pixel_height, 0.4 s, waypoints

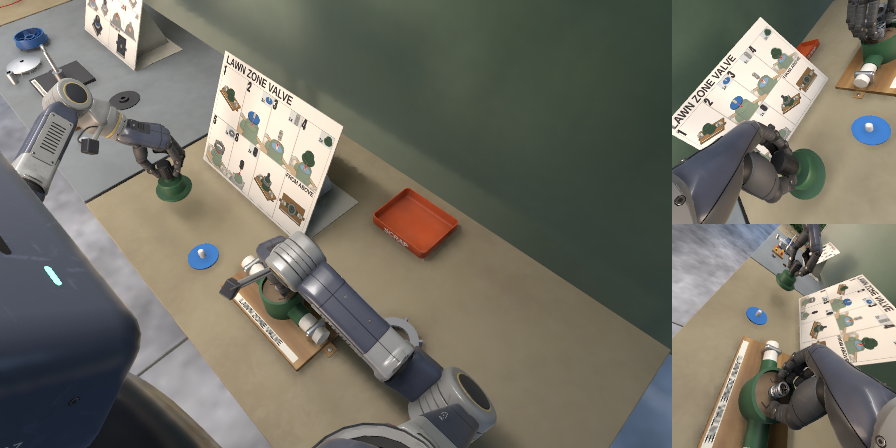R -145 735 448, 0 100 0, -46 0 89, 36, tips 15 21 124, 21 72 125, 4 72 125, -12 73 122, -27 75 109. L -418 691 720, 0 100 0, -96 0 -29, 22, tips 15 -27 124, 24 -65 125, 5 -63 125, -11 -42 56, -22 -42 51. Base. Camera 831, -3 78 62, 100 4 0

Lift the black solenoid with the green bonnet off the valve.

R277280097500500500501t500500500i500500500m500500500r500500500l500500500 L174188078501500501485t502479493i498512496m500509496r500500500l501501501 B500500500
